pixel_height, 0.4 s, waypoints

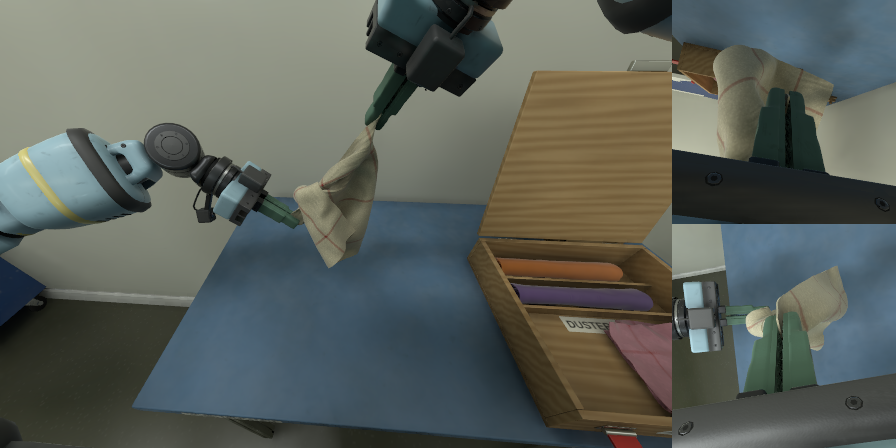R 53 90 308, -36 84 41, 93 36 8, 2. L -83 278 322, 79 61 -7, 8 1 100, 2. Base. Head 5 42. Camera 450, 0 67 74, 100 0 0

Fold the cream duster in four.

R358107366520476492498 L298218159499499485498 B500500500 E500500
